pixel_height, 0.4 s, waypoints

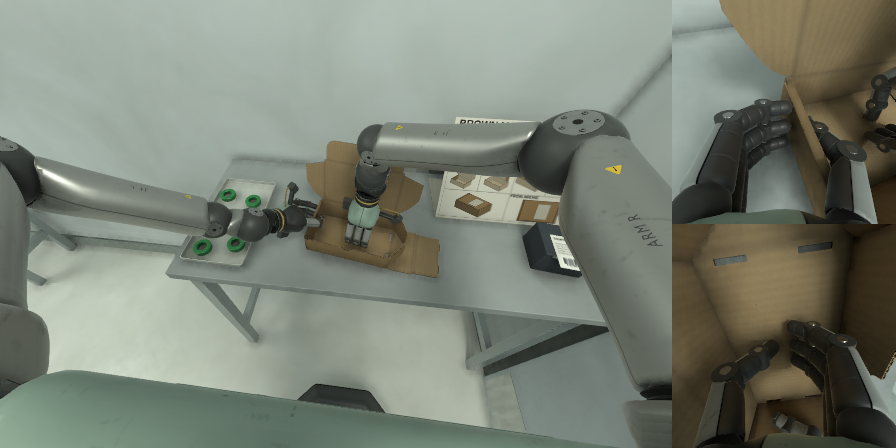R 67 599 437, -6 100 -2, -32 -4 -95, 10, tips 0 -15 144, 23 12 146, 0 13 146, -23 14 146. L -67 578 504, 52 57 64, 80 -6 -59, 8, tips 0 26 145, 23 -1 138, 0 0 137, -23 0 137. Base. Camera 620, 0 78 63, 100 0 0

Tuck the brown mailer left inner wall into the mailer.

R358233032502499501546t500468500i500535500m500518500r500517500 L312214036500500501492t500495499i500504498m500508495r500507497 B500500500
